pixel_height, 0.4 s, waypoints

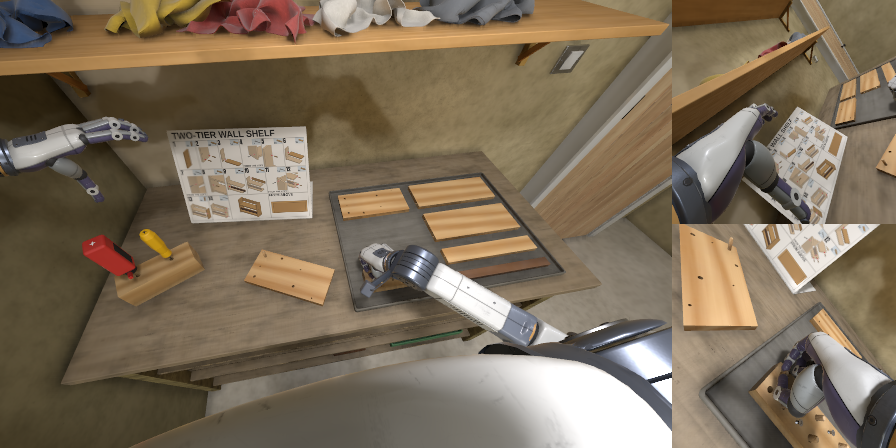R 95 628 312, 0 100 1, -50 0 87, 0, tips 18 35 106, 19 54 108, 7 44 71, -10 40 63, -21 39 57. L -427 316 386, 40 84 36, -63 54 -57, 96, tips 15 31 112, 21 -124 112, 4 -124 113, -13 -125 109, -29 -121 88. Base. Head -14 52. Camera 663, 0 79 61, 100 0 0

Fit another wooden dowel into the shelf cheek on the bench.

R369269056t500501499i500498499m500500498r500501498l500501498 Lt500500500m500499499l500500500 B500500500 E501500
